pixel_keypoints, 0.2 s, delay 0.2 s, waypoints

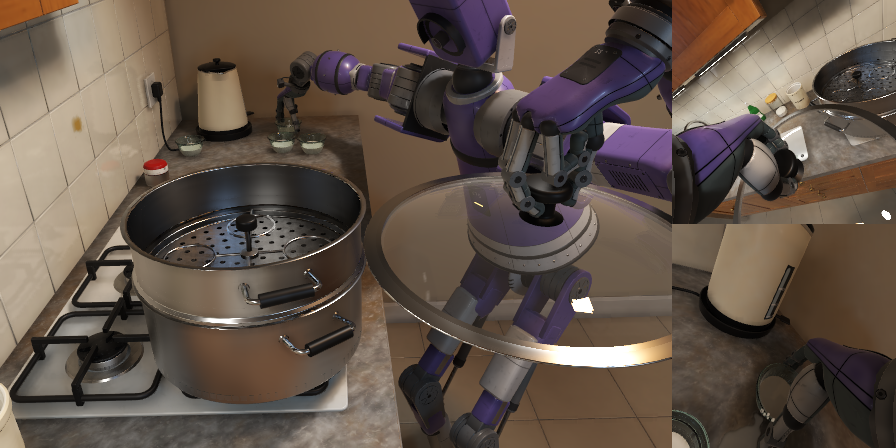R -151 -318 1875, 3 89 46, -51 -38 77, 96, tips 15 -12 123, 23 105 125, 6 106 125, -10 41 66. L 193 -26 544, 3 89 46, 96 -15 23, 25, tips 15 -25 124, 24 -67 126, 7 -62 126, -10 -43 56. Base. Camera 621, -3 -89 -46

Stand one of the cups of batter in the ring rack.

R449293500459355502445343498t500513501i500491501m500491500r500500500 L729252497723447494694454500t501487497i498507498m500506498r500501500 B500500500
